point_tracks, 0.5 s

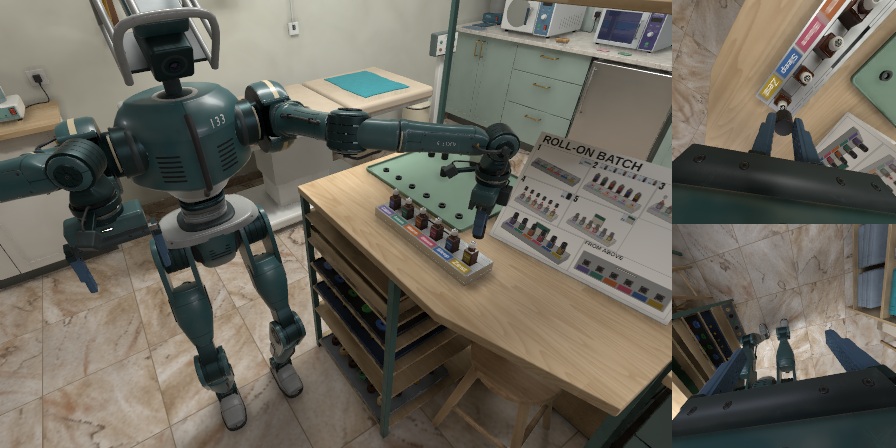R -362 83 673, 4 80 60, -86 33 -39, 110. L 332 5 883, 4 80 60, 54 -52 66, 24. Base. Camera 685, -4 -80 -60
0: (101.4, 214.3, 0.601)
1: (167.2, 256.4, 0.698)
2: (88.0, 284.6, 0.648)
10: (489.5, 180.0, 0.811)
11: (481.6, 220.4, 0.897)
12: (476.1, 230.3, 0.868)
base: (0.000, 0.000, 0.000)

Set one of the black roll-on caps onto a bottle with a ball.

0: (101.4, 214.4, 0.601)
1: (167.1, 256.5, 0.698)
2: (87.9, 284.6, 0.648)
10: (489.0, 183.6, 0.817)
11: (478.7, 225.7, 0.896)
12: (478.1, 230.7, 0.881)
